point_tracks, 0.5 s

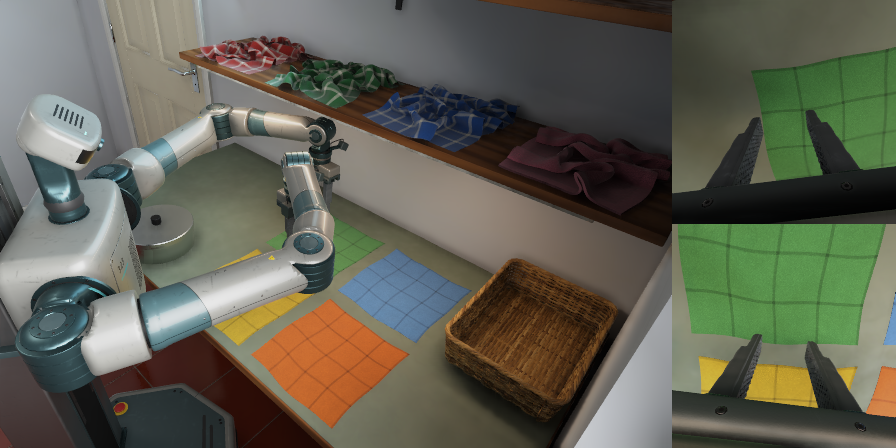R -106 64 1296, -3 82 58, 68 44 -58, 56. L -55 -56 1463, -4 82 57, 69 44 -57, 56. Base. Camera 1647, 4 -81 -58
0: (297.0, 210.4, 1.226)
1: (289.4, 239.4, 1.318)
2: (306.2, 251.9, 1.273)
10: (318.9, 172.6, 1.395)
11: (326.1, 210.5, 1.442)
12: (310.2, 200.6, 1.485)
base: (0.000, 0.000, 0.000)

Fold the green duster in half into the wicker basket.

0: (297.0, 210.2, 1.245)
1: (288.8, 238.9, 1.336)
2: (306.7, 250.6, 1.295)
10: (342.9, 181.8, 1.378)
11: (349.9, 219.5, 1.427)
12: (332.3, 209.7, 1.468)
